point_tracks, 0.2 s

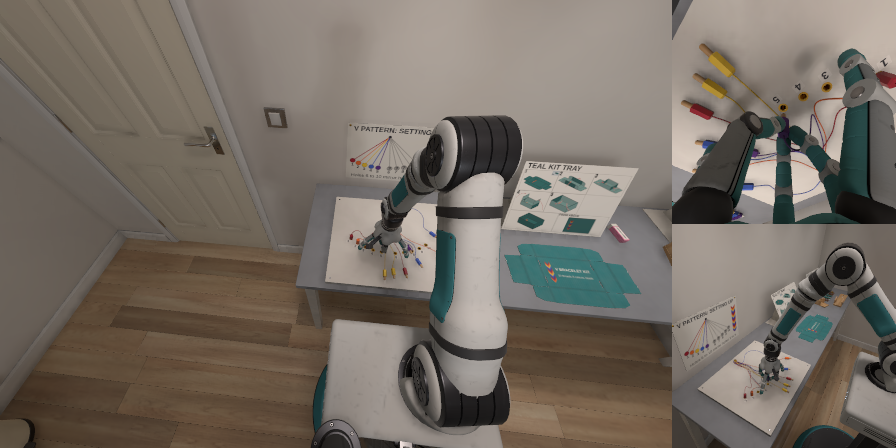R 189 82 960, 3 53 85, 21 -83 51, 8, tips 0 -11 146, 89 -29 145, 8 9 146, -8 11 146, -89 -29 145. Base. Camera 1703, 0 -59 -81
0: (387.5, 228.2, 0.859)
1: (382.5, 247.0, 0.953)
2: (383.3, 240.7, 0.968)
3: (0.000, -0.011, 0.146)
4: (0.089, -0.029, 0.145)
5: (0.008, 0.009, 0.146)
6: (-0.008, 0.011, 0.146)
7: (-0.089, -0.029, 0.145)
base: (0.000, 0.000, 0.000)

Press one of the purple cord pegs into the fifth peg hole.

0: (386.1, 229.8, 0.871)
1: (381.7, 248.4, 0.965)
2: (382.5, 242.6, 0.979)
3: (0.000, 0.013, 0.129)
4: (0.090, -0.029, 0.145)
5: (-0.006, -0.008, 0.131)
6: (0.006, -0.009, 0.131)
